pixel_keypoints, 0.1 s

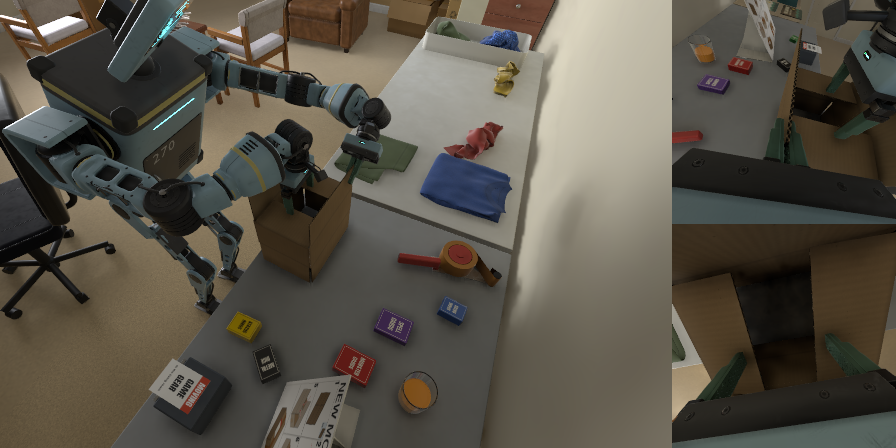R -104 -81 955, -1 61 79, -42 72 -55, 110. L 38 -130 950, -39 92 -4, -89 -37 25, 3. Base. Camera 905, 3 -63 -78

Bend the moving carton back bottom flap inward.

R460412502475436504452483499 L528376500510431499514434501
